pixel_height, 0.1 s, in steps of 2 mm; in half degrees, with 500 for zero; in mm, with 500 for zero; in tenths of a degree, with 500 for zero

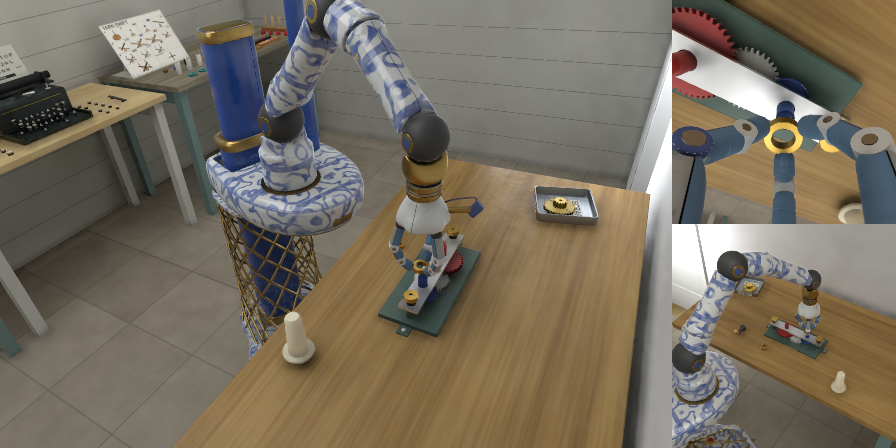R 112 565 674, -1 100 0, -54 0 -84, 27, tips 0 -21 146, 19 10 146, -18 11 146. Base. Camera 1504, -5 57 82, 100 8 0

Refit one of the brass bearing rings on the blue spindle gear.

R422266464500497499485t500504498i495497498m505497498 B500500500
